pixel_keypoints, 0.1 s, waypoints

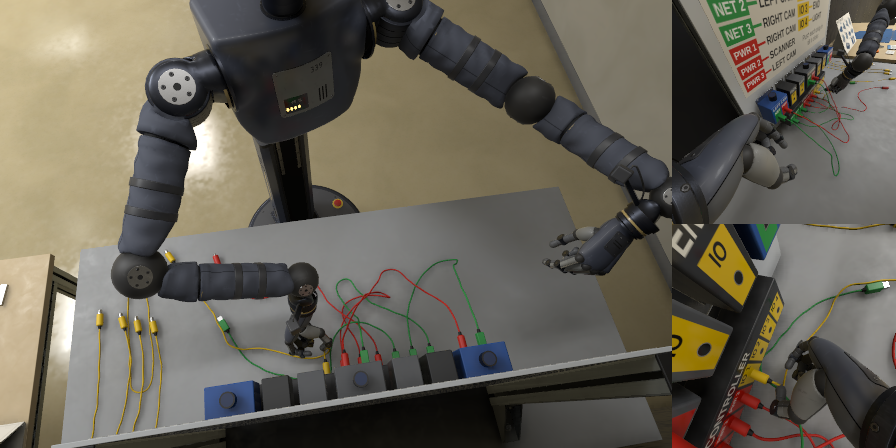R -41 305 1014, 60 69 41, -79 44 42, 16, tips 17 25 106, 17 69 108, 6 44 75, -10 40 67, -22 39 59. L 439 58 868, -41 15 90, 49 -79 36, 16, tips 15 -25 125, 15 -69 125, 6 -43 74, -10 -40 66, -21 -39 60. Base. Camera 1108, 1 -41 -91

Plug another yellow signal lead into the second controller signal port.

R432625500470668501460674498t500500500i500501500m500500500r500500499l500500500 L772532500716528501710554499t500500500i500500500m500500499r500500500l500500500 B500500500
